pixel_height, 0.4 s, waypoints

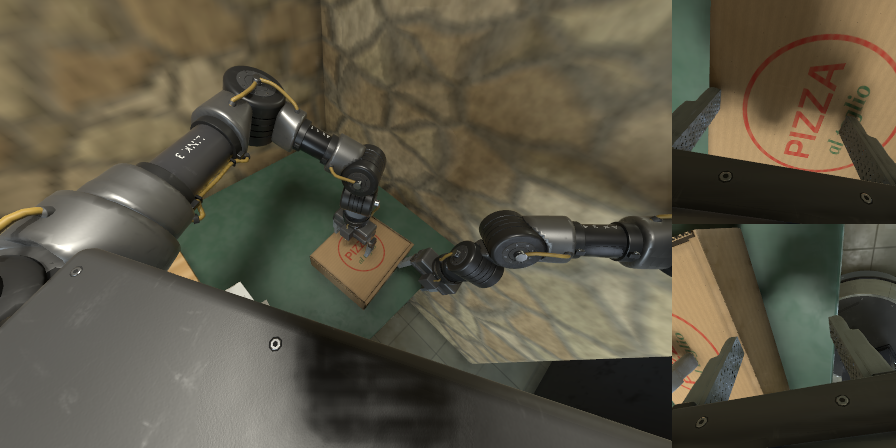R 219 609 221, -25 94 23, 70 34 -63, 79. L 50 606 331, -2 100 1, 75 2 -66, 110. Base. Head 17 57. Camera 684, 0 84 54, 100 0 0

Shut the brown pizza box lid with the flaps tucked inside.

R413275074 L350239075500500501500 B500500500 E499500
